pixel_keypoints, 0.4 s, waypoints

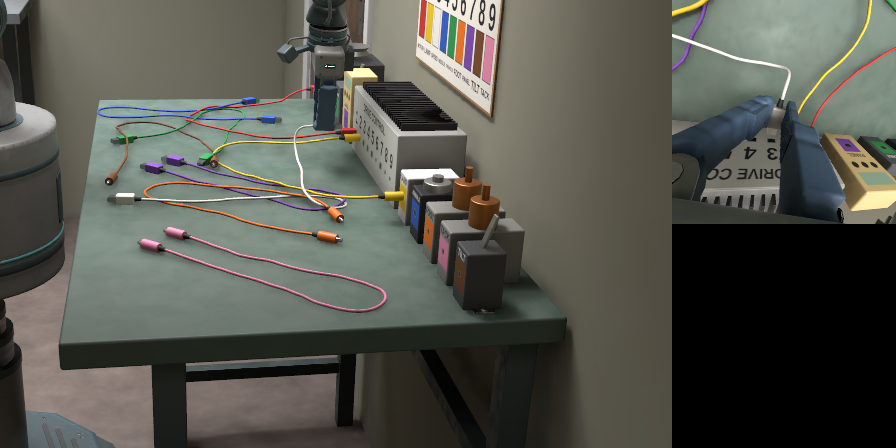R -23 -177 1673, -6 87 50, -9 -50 86, 15. Base. Camera 520, 4 -93 -36

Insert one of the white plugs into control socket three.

R506276513502375517500367509 B500500500
